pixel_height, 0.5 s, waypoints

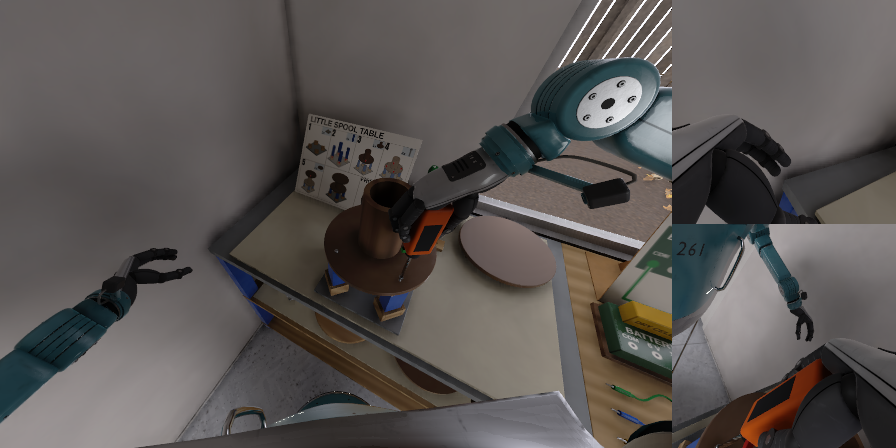R 136 274 225, -4 100 1, -100 -3 -2, 35, tips 12 21 124, 20 71 125, 4 72 126. L -383 466 293, 52 57 64, 78 0 -63, 57, tips 15 -11 124, 21 -83 125, 4 -83 125. Base. Head -6 48. Camera 621, 0 74 67, 100 0 0

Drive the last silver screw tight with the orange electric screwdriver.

R420236340500501500485t505543482i500472489m501483494 L177261156500500500500t500500500i500501500m500500500 E501500
